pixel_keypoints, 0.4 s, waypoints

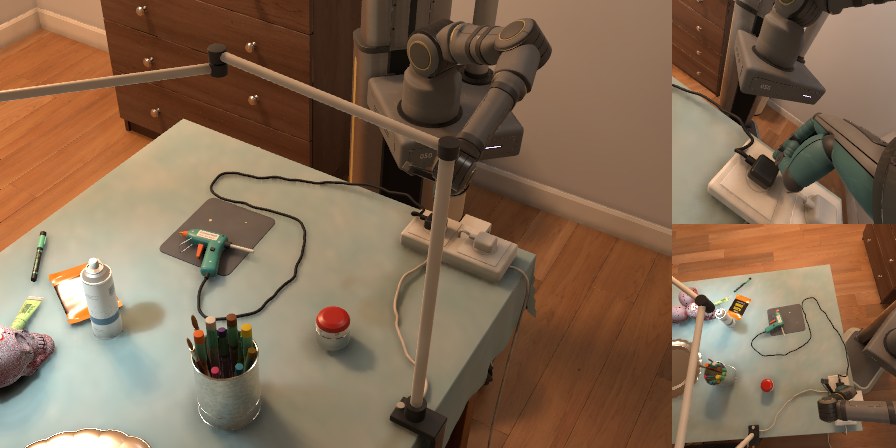R 206 -42 1730, -24 64 73, 51 -55 66, 0, tips 19 38 68, 14 43 105, 5 36 64. Camera 1188, 2 -76 -65

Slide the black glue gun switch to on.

R595396502577469496583464496t499499499i500498499m500500499
